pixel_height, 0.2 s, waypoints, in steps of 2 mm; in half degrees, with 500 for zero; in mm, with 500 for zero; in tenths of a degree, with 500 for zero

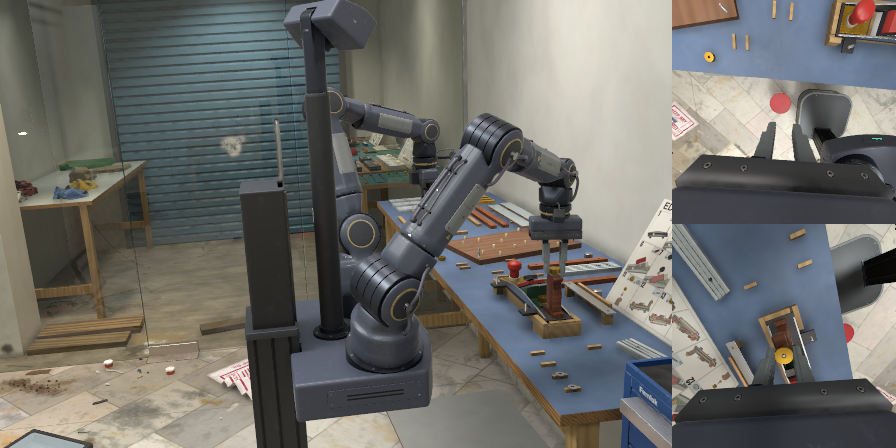R 480 483 1419, 0 100 0, -99 0 14, 24. L 235 409 1783, 0 100 0, 11 0 -99, 23. Base. Camera 1499, -1 24 97, 100 6 0

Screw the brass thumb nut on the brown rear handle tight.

R554266508500499500496 L426208545500500500500 B500500500
